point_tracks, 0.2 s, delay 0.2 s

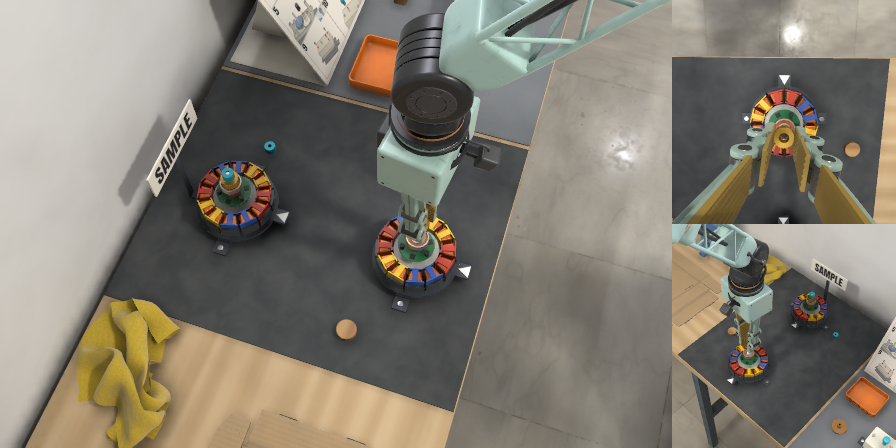R 119 -8 1096, 5 45 89, -46 81 -38, 25. Camera 1131, -5 -45 -89
0: (423.2, 175.1, 0.989)
1: (425.3, 205.1, 1.104)
2: (412.3, 230.4, 1.087)

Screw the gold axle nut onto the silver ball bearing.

0: (422.9, 177.6, 0.994)
1: (423.8, 209.5, 1.108)
2: (413.1, 230.2, 1.094)
